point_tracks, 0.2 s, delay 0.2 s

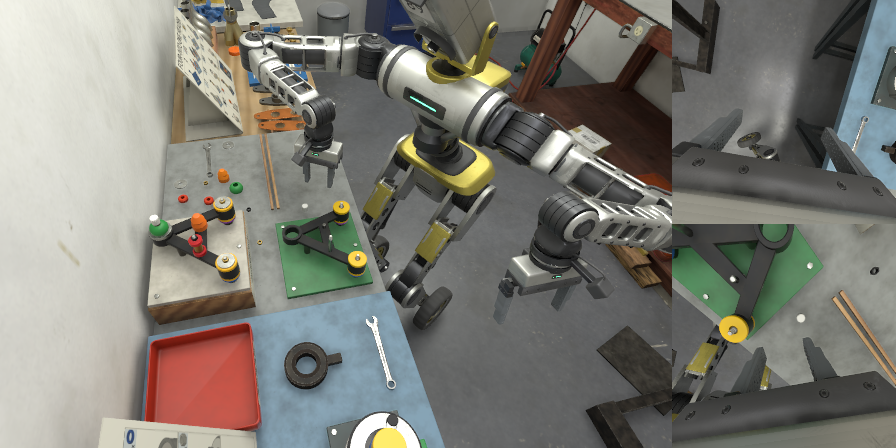R -45 -117 1011, -3 63 77, -95 -25 16, 52. L 353 156 697, 3 80 60, -97 16 -17, 110. Base. Camera 836, 3 -63 -78
0: (317.7, 142.6, 0.918)
1: (330.8, 181.8, 1.005)
2: (305.0, 175.5, 1.017)
10: (548.5, 259.5, 0.626)
11: (496.2, 315.5, 0.687)
12: (559.5, 301.8, 0.708)
base: (0.000, 0.000, 0.000)

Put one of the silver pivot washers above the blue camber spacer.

0: (290.2, 129.6, 0.966)
1: (304.9, 168.0, 1.053)
2: (280.6, 162.1, 1.065)
10: (548.4, 259.4, 0.626)
11: (496.2, 315.4, 0.687)
12: (559.5, 301.7, 0.708)
